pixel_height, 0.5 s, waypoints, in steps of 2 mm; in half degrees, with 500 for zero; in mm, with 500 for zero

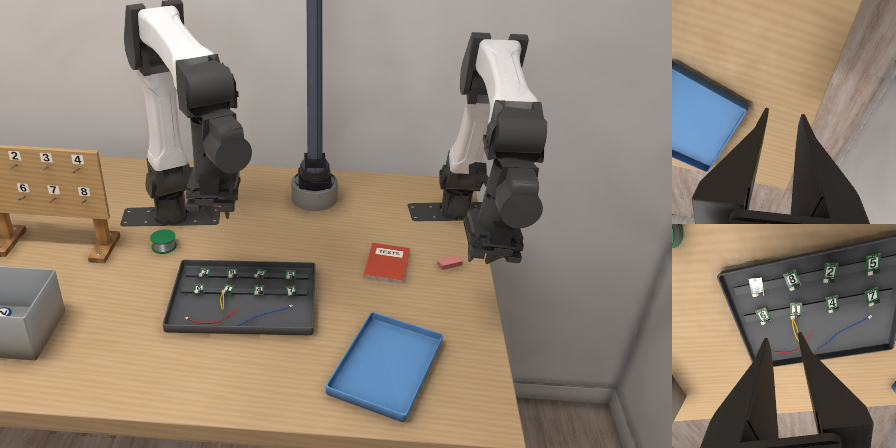R -179 657 993, 0 100 -4, 100 0 1, 24. L 258 679 914, -8 100 -3, 100 8 -5, 26. Camera 1646, 2 56 83, 100 -3 0

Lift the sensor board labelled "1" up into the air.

R224234473471511502500 L405235497474555529500
